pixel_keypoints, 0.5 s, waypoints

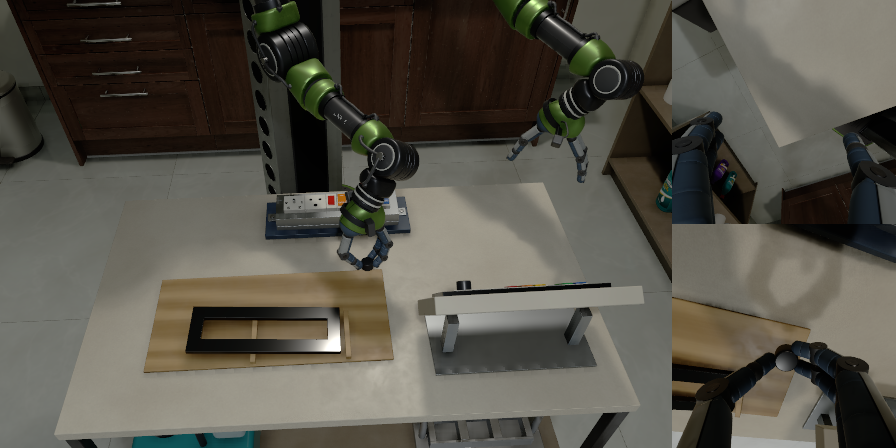R 61 75 1178, 10 76 64, 92 -31 23, 16, tips 0 -16 144, 12 16 146, -12 17 146. L 452 -129 1231, 2 69 72, -90 -30 32, 126, tips 0 75 145, 12 -74 147, -12 -74 147. Base. Camera 1762, -2 -70 -72

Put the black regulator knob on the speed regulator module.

R480408543489489521498484519t500521490i500481492m500482493 L723339500 B500500500
